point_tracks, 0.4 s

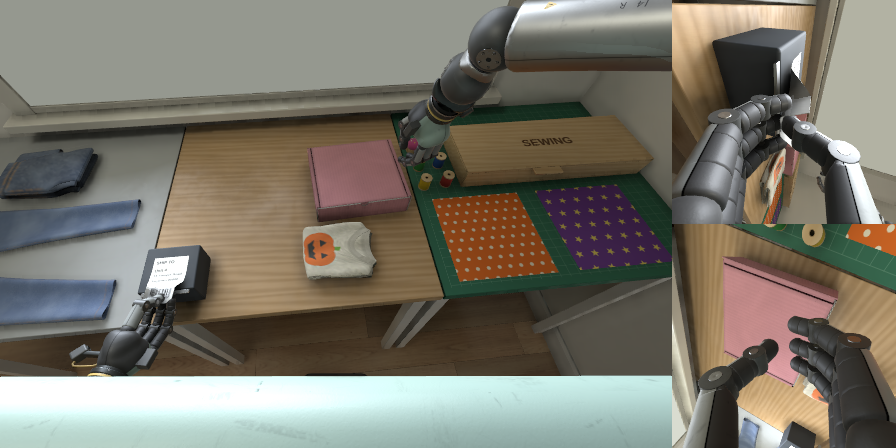R 166 -172 703, -17 25 95, 45 88 -15, 10, tips 0 -15 145, 23 13 146, 0 13 146, -23 13 147. L -363 161 624, 9 -62 78, 2 -78 -62, 0, tips 0 6 144, 23 -2 144, 0 -7 147, -23 -2 144. Base. Head 0 57. Camera 703, 0 -54 -84
0: (431.4, 118.7, 0.588)
1: (403.8, 143.1, 0.705)
2: (410.1, 154.0, 0.701)
3: (0.000, -0.015, 0.145)
4: (0.023, 0.013, 0.146)
5: (0.000, 0.013, 0.146)
6: (-0.023, 0.013, 0.147)
10: (120.9, 357.8, 0.530)
11: (156.4, 298.4, 0.618)
12: (159.7, 304.5, 0.630)
13: (0.000, 0.006, 0.144)
14: (0.023, -0.002, 0.144)
15: (0.000, -0.007, 0.147)
16: (-0.023, -0.002, 0.144)
base: (0.000, 0.000, 0.000)
head: (-0.001, 0.999)

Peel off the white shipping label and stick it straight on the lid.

0: (431.5, 118.8, 0.588)
1: (403.8, 143.1, 0.704)
2: (410.2, 154.1, 0.700)
3: (0.000, -0.015, 0.144)
10: (113.1, 353.3, 0.511)
11: (152.7, 295.7, 0.605)
12: (155.7, 302.5, 0.617)
13: (0.000, -0.002, 0.140)
15: (0.000, 0.003, 0.142)
